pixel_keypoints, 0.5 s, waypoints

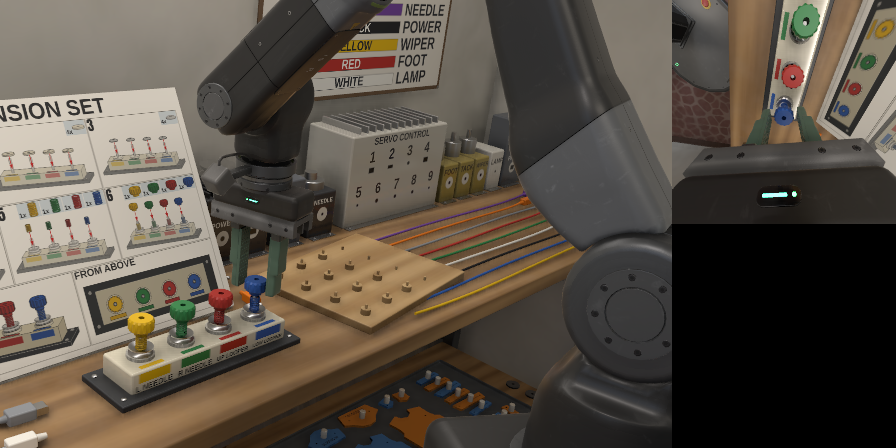R -95 67 973, -11 93 34, -89 -25 39, 37. Base. Camera 492, 11 -93 -34

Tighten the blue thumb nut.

R429441500440576528400588472 B500500500
